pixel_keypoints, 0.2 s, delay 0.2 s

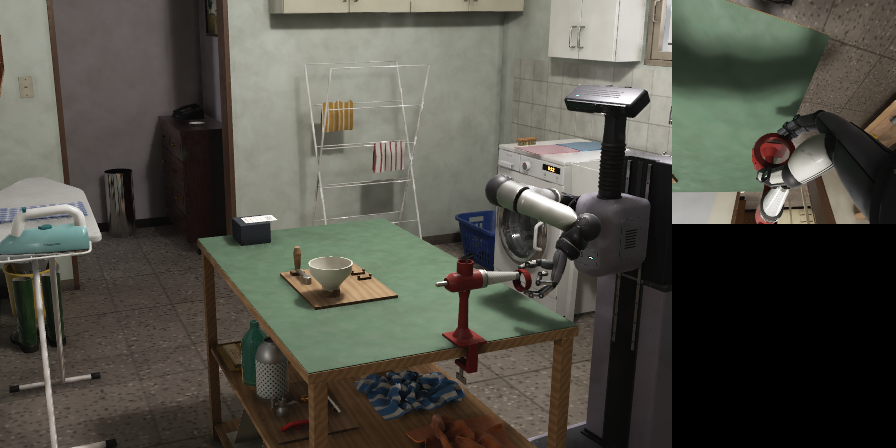R 482 143 2026, -95 22 21, 19 97 -17, 50, tips 13 6 105, 20 69 105, 5 70 105, -9 36 47. Base. Camera 784, -1 -97 -26

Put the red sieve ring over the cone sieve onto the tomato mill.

R737552481687555486693587485t501515499i499492499m500492499r500500500 B500500500
